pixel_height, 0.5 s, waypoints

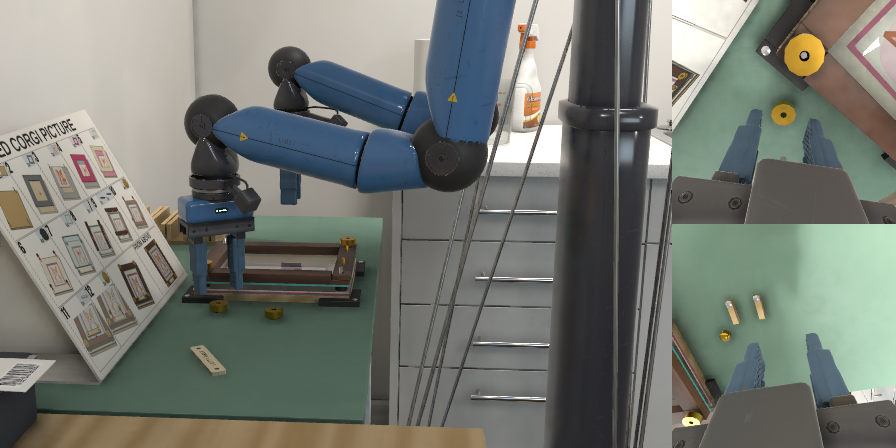R -80 327 1598, 0 100 0, 8 0 100, 42. L -164 375 1224, 0 100 1, 90 -1 43, 42. Base. Camera 418, 0 23 97, 100 0 0

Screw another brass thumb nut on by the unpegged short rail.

R290194091 L217299016498501501500 B500500500
